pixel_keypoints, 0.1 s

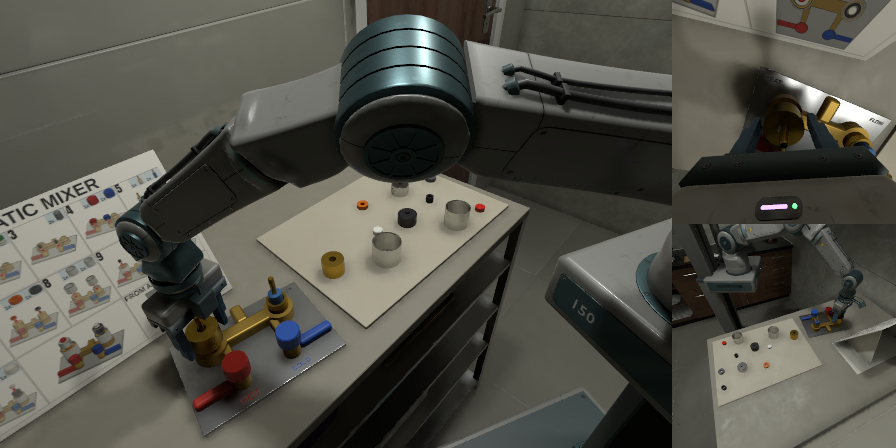R -212 178 629, 7 78 62, 48 -57 66, 65. Base. Camera 571, -8 -78 -62

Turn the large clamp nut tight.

R345587500361697491376631507 B500500500
